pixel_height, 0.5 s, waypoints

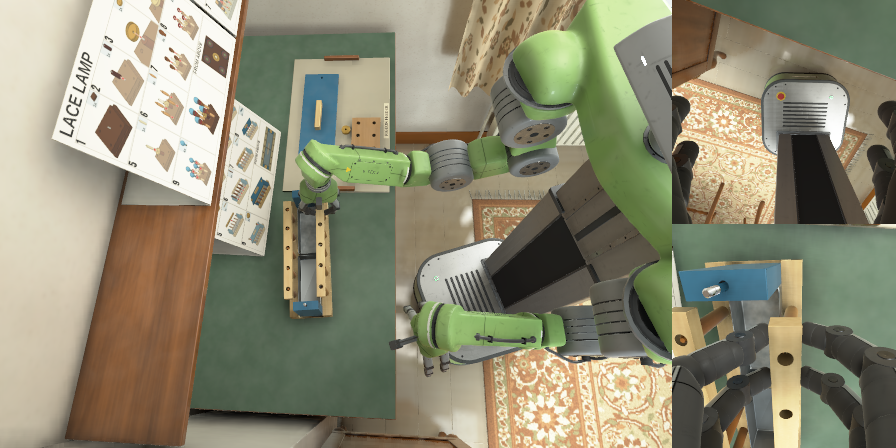R -131 1064 433, -10 100 0, 99 10 4, 15, tips 18 -14 146, 18 17 146, -18 17 146, -18 -15 146. L 121 1035 84, -1 100 0, -27 0 96, 126, tips 18 74 147, 18 -74 147, -18 -74 147, -18 74 147. Base. Camera 1213, -8 94 33, 100 8 0

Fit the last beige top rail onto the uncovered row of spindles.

R318205142496497499485t500524487i500465480m500465480r500533481 L424337177500500500500 B500500500
